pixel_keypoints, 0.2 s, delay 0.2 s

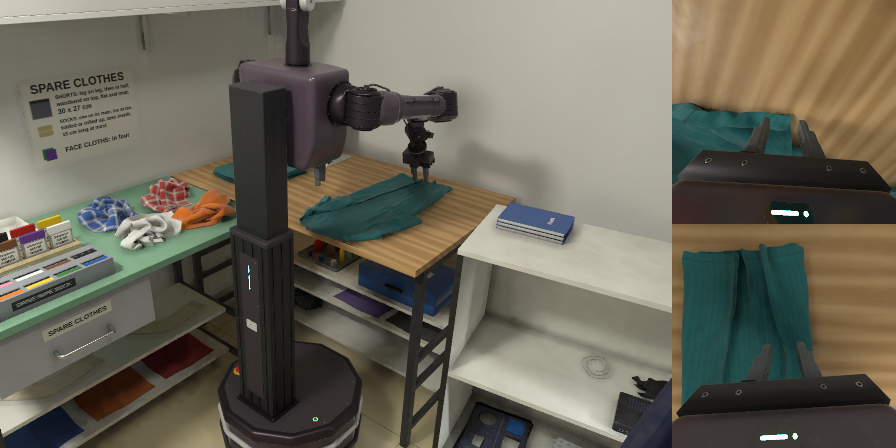R 324 -175 2138, 18 75 63, 82 24 -52, 36. L -61 -167 2142, 0 89 46, 34 -43 84, 40. Base. Camera 1661, 2 -90 -43

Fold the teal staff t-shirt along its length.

R580391500 L487386511490426511484434511 B473496501
